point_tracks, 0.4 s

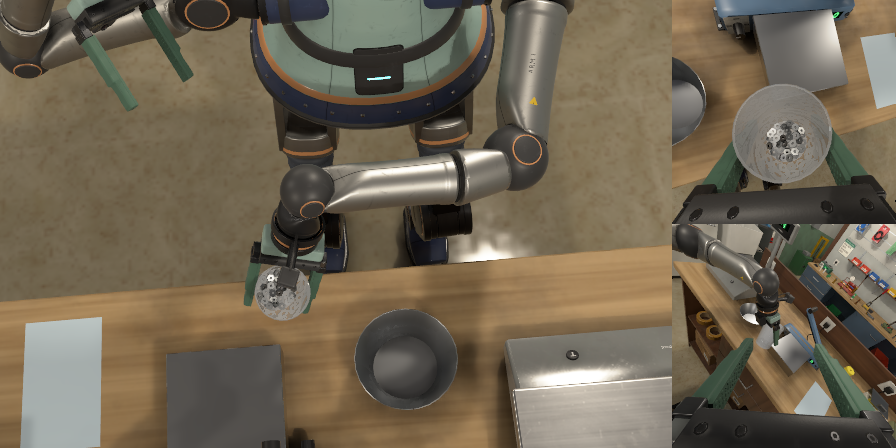R -226 -174 1229, 52 85 11, -66 48 -57, 80. L -83 108 1384, -20 65 73, -98 -14 -15, 70. Camera 2355, -5 -36 -93
0: (103.3, 1.2, 1.216)
1: (185.3, 68.7, 1.258)
2: (124.4, 100.8, 1.201)
10: (291.1, 245.4, 1.296)
11: (245.0, 295.2, 1.377)
12: (307.7, 303.6, 1.390)

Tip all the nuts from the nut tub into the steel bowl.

0: (103.4, 1.1, 1.216)
1: (185.4, 68.7, 1.258)
2: (124.5, 100.7, 1.201)
10: (355.8, 262.3, 1.276)
11: (301.0, 296.9, 1.364)
12: (354.4, 297.9, 1.389)
